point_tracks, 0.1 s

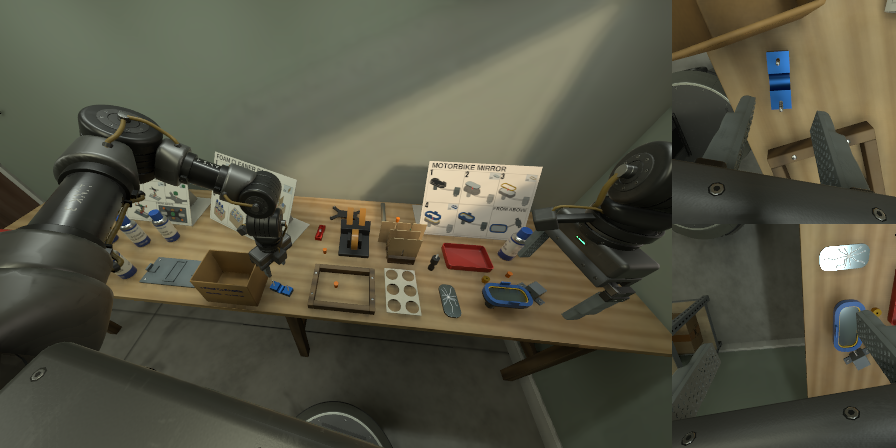R 371 97 397, 0 70 71, -3 -71 70, 110. L -186 131 694, -9 65 75, 61 -56 56, 46. Base. Camera 728, 0 -70 -71
0: (605.2, 232.5, 0.311)
1: (575.8, 315.6, 0.351)
2: (524.0, 249.0, 0.442)
10: (269.3, 242.9, 0.604)
11: (282.2, 258.8, 0.713)
12: (265.9, 273.2, 0.676)
base: (0.000, 0.000, 0.000)

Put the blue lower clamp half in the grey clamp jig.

0: (605.5, 232.8, 0.311)
1: (576.1, 315.9, 0.351)
2: (524.2, 249.2, 0.442)
10: (268.9, 246.6, 0.608)
11: (286.4, 264.5, 0.710)
12: (265.5, 272.4, 0.690)
